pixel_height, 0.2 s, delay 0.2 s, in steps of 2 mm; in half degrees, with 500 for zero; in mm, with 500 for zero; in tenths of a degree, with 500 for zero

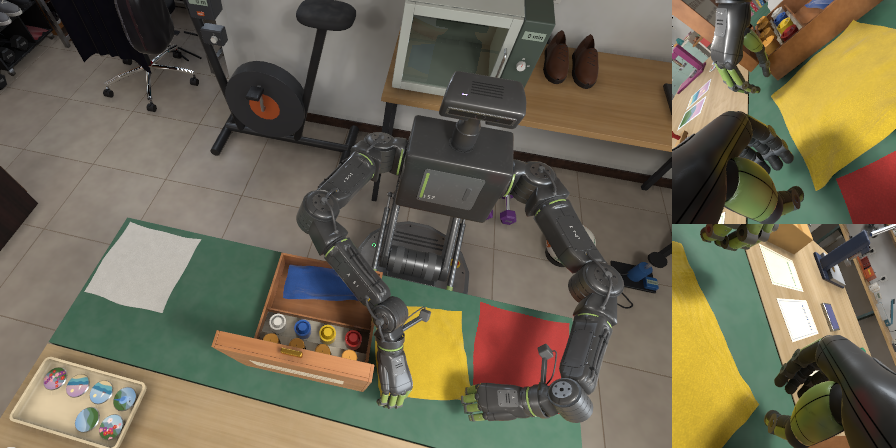R 141 1042 193, -23 96 -14, 40 -4 -91, 26, tips 15 26 124, 21 68 125, 4 68 126, -12 68 122, -27 70 109. L 359 1044 165, -10 99 0, 99 10 -12, 26, tips 15 -26 124, 21 -67 125, 4 -68 125, -12 -68 122, -28 -70 109. Base. Camera 1864, 1 84 54, 100 -1 0

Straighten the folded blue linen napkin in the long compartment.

R390382424501502496501t500499500i500500500m500500500r499500500l500500500 L479394423500486500499t500500500i500499500m500500501r500500500l500500500 B500500500
